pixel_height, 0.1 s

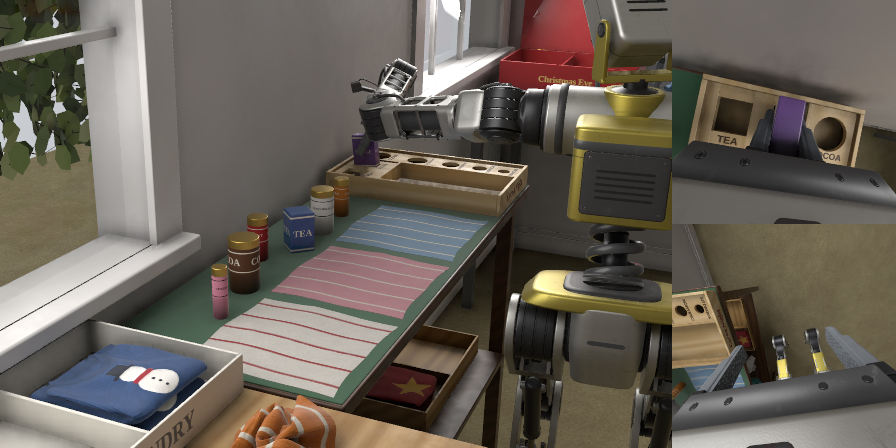R 636 407 1997, 0 100 0, 95 0 -30, 110. L 74 597 2186, -40 90 18, 41 0 91, 28. Base. Camera 678, 0 34 94, 100 -1 0

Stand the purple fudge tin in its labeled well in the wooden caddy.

R626088271 L363148080501500502496 B500500500
